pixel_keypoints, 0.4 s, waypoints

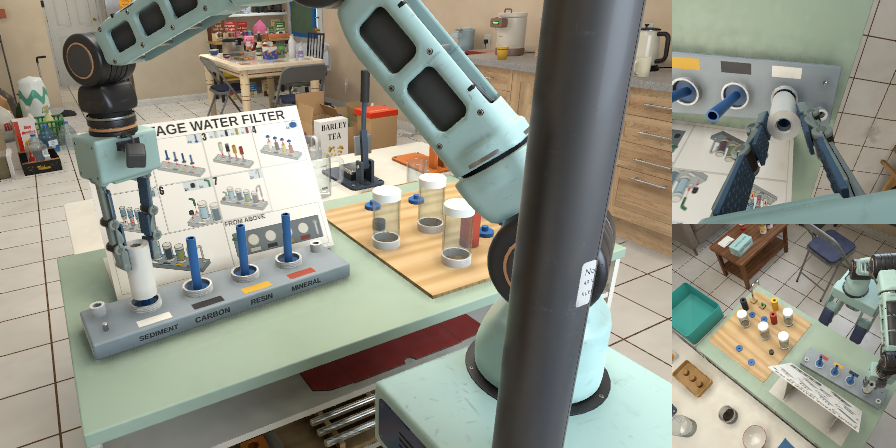R -302 39 824, 2 92 40, -61 33 -72, 36. Base. Camera 483, -2 -92 -39

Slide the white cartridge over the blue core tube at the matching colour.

R289443509315544505289562513 B500500500
